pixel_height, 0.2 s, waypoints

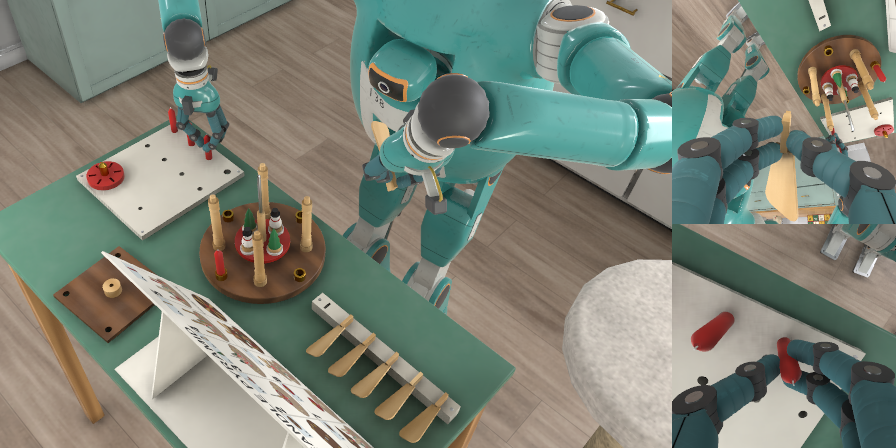R -224 932 1037, 6 100 -3, 96 -6 -26, 1, tips 0 -10 145, 12 11 146, -12 6 146. L 106 639 658, -14 86 49, -96 0 -27, 1, tips 0 10 145, 12 -8 146, -12 -8 147. Base. Camera 976, 3 75 66, 100 -4 0

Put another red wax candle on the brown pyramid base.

R204137054500500500499t500509496i500491497m500494498 L393173337500500500499t500491496i500508497m500509496 B500500500
